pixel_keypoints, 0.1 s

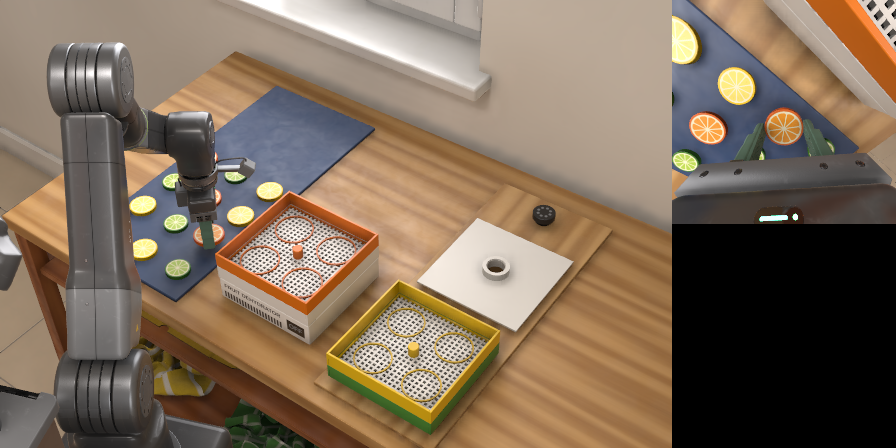R -235 12 1925, 4 73 68, 13 67 -73, 54. Base. Camera 1352, -4 -73 -68

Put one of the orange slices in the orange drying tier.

R361404481369462481371500483 B500500500
